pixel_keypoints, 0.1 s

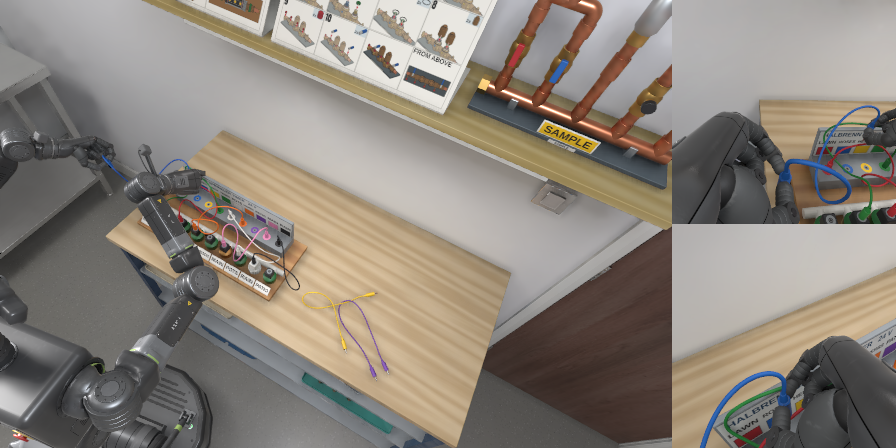R -470 -157 1262, -23 -15 96, 97 -15 21, 2, tips 18 34 106, 19 57 108, 6 45 63, -10 42 56, -22 42 51. L -684 -182 1184, 60 59 55, -34 80 -49, 1, tips 16 -35 106, 18 -57 109, 7 -45 63, -10 -43 56, -22 -42 51. Base. Camera 2035, 10 -55 -83

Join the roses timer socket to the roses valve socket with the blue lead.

R350441528356439528360439526t501512494i503488493m500500500r500500500l501499501 L243377522278420521280417517t500494497i501506497m500501500r500501500l500500500 B500500500
